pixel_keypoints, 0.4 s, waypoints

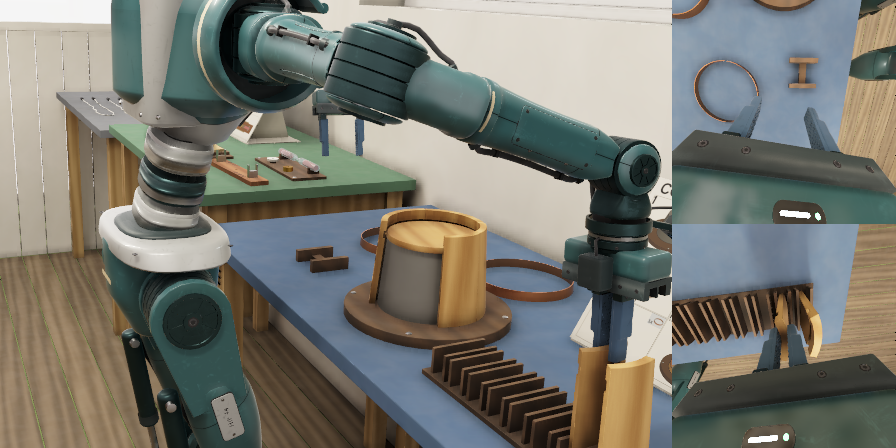R 312 141 911, 1 98 22, 55 18 -82, 11. L 13 -151 1639, 3 100 4, -97 4 -25, 61. Base. Camera 1330, 4 -96 -28

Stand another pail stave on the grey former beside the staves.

R777456494762608489776616499 B500500500
